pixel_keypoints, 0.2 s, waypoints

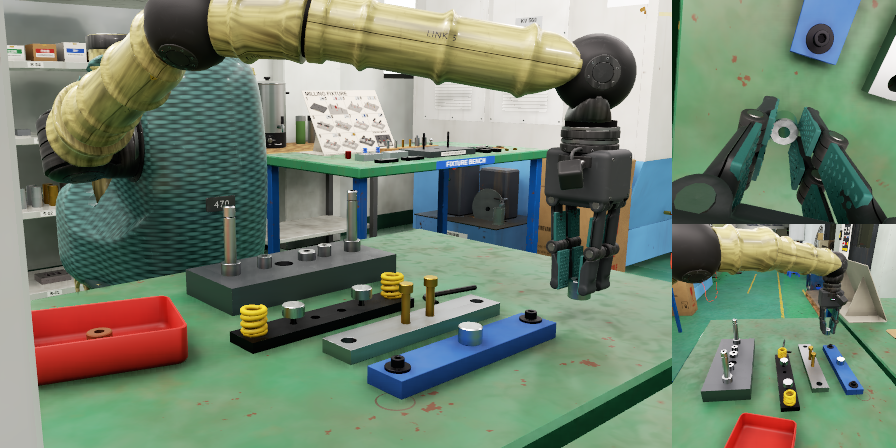R 289 59 807, 0 98 19, -63 -14 76, 22. Base. Camera 1125, 0 -98 -19

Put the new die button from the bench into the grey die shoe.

R727385505728538516713533495 B500500500
